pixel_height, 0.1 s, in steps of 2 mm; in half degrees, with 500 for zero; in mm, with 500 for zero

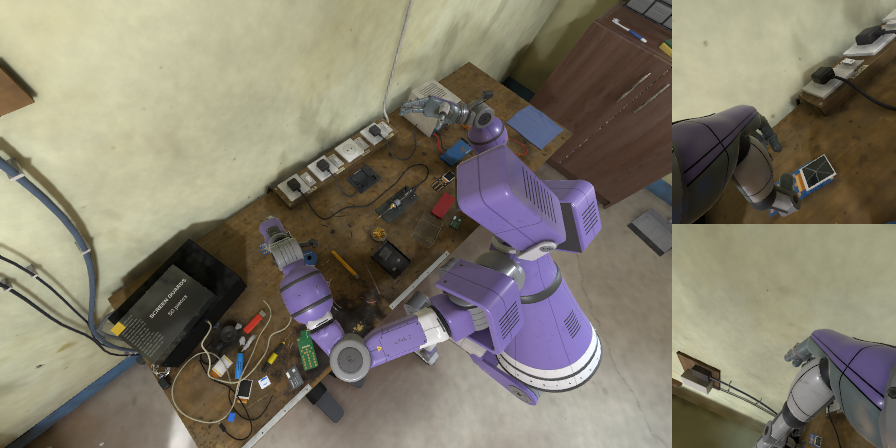R 292 639 668, -67 -17 -72, -73 3 68, 96, tips 15 -12 123, 21 106 124, 4 106 125, -13 107 122. L -127 919 399, -8 99 14, 49 17 -85, 19, tips 16 -23 106, 17 -70 107, 6 -44 73, -10 -40 65. Camera 1618, 6 90 44, 100 -7 0

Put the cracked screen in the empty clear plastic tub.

R421115489 L278235348494501497499t500497499i500504499m500500500r500500500
